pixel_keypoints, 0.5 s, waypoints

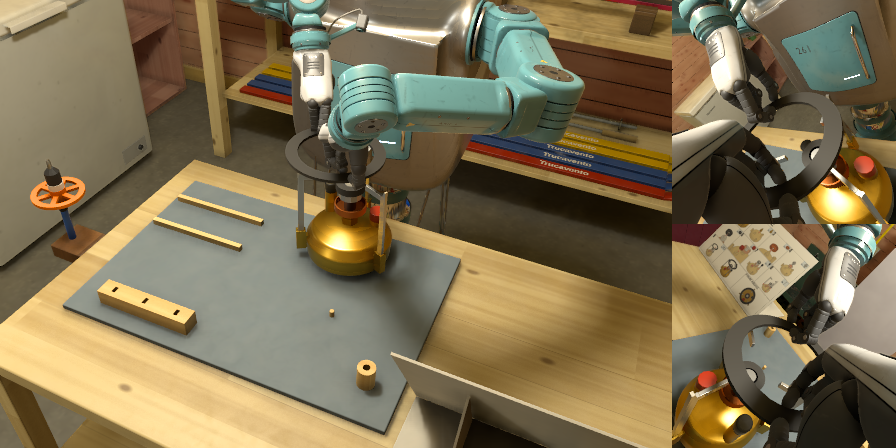R -17 -155 1088, 9 75 66, -6 66 -75, 6, tips 17 33 106, 18 63 108, 7 45 63. L 18 -66 982, 9 75 66, 49 54 -68, 5, tips 17 -33 106, 18 -62 108, 6 -45 63. Base. Camera 792, 1 -77 -64

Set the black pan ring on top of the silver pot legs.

R499275514506365511505375515t501505498i501493496m500500500 L518344511527448512520437508t501497498i501507496m500500500 B500500500
